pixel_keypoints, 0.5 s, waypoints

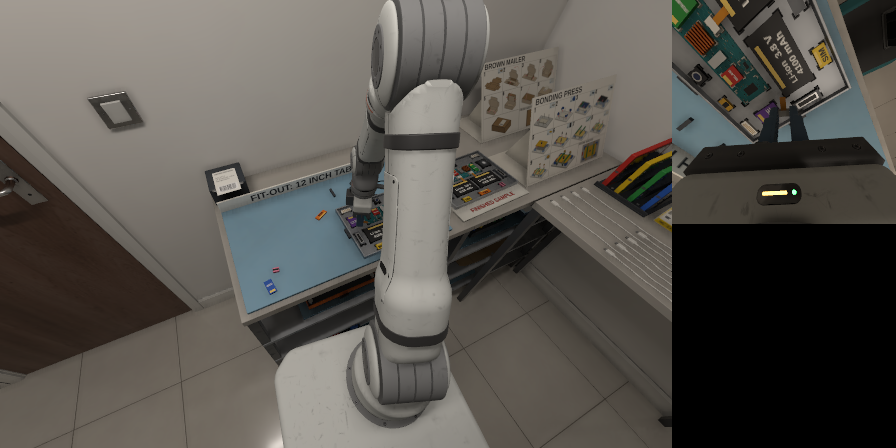R 72 -13 821, -1 62 78, -9 78 -62, 15. Base. Head -17 52. Camera 697, 0 -62 -78

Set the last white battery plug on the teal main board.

R545438535543478524537483539
